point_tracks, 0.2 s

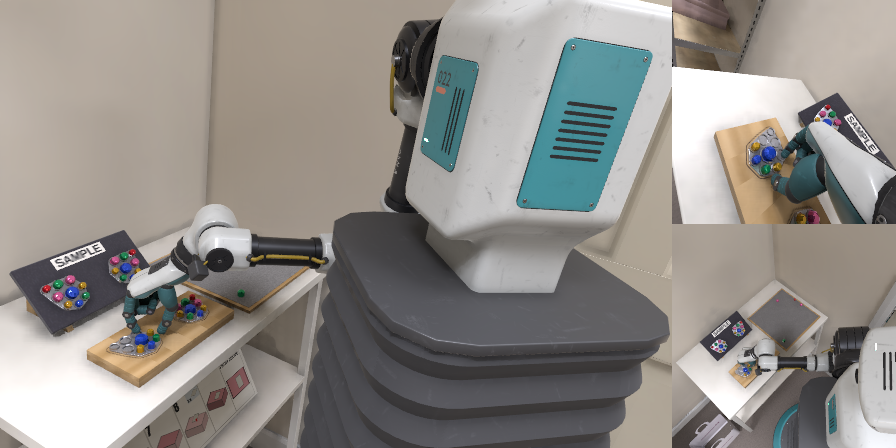R -334 186 870, -14 91 38, -98 -7 -20, 14, tips 15 29 124, 14 71 126, 6 43 71, -10 40 65, -22 39 59. Base. Camera 591, 15 -91 -38
0: (149.4, 267.7, 0.825)
1: (159.4, 326.4, 0.874)
2: (139.7, 325.9, 0.867)
3: (0.015, 0.029, 0.124)
4: (0.014, 0.071, 0.126)
5: (0.006, 0.043, 0.071)
6: (-0.010, 0.040, 0.065)
7: (-0.022, 0.039, 0.059)
base: (0.000, 0.000, 0.000)

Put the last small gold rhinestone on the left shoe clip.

0: (149.0, 266.8, 0.824)
1: (158.9, 325.6, 0.873)
2: (139.5, 325.1, 0.866)
3: (0.015, 0.027, 0.124)
4: (0.015, 0.069, 0.125)
5: (0.006, 0.043, 0.073)
6: (-0.010, 0.040, 0.066)
7: (-0.021, 0.039, 0.059)
